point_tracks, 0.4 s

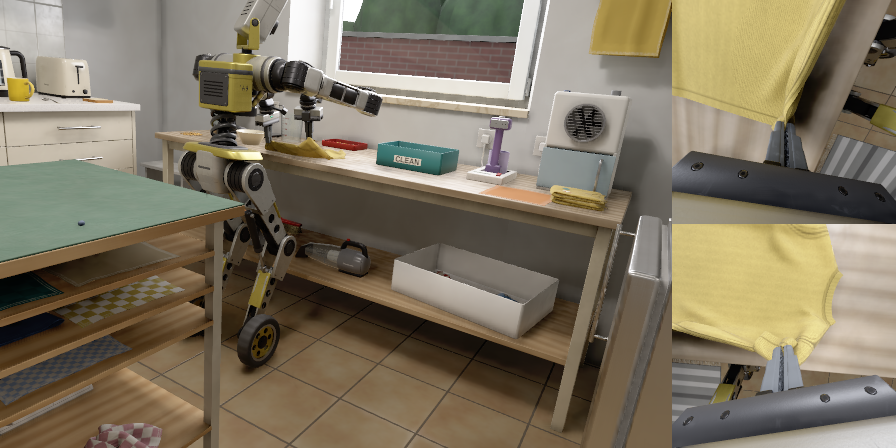R -110 -368 2110, 2 88 48, 97 11 -23, 3. L -301 -375 2252, 1 91 41, -53 35 -77, 2. Base. Camera 1121, 8 -96 -28
0: (307.4, 106.8, 2.053)
1: (306.0, 135.0, 2.113)
2: (311.2, 135.3, 2.107)
10: (265.9, 112.1, 2.202)
11: (266.0, 139.6, 2.243)
12: (269.2, 138.4, 2.260)
base: (0.000, 0.000, 0.000)

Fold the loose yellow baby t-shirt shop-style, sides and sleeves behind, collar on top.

0: (310.1, 108.0, 2.066)
1: (307.8, 135.9, 2.125)
2: (312.6, 136.3, 2.122)
10: (267.5, 112.4, 2.213)
11: (266.8, 139.9, 2.250)
12: (269.7, 139.1, 2.266)
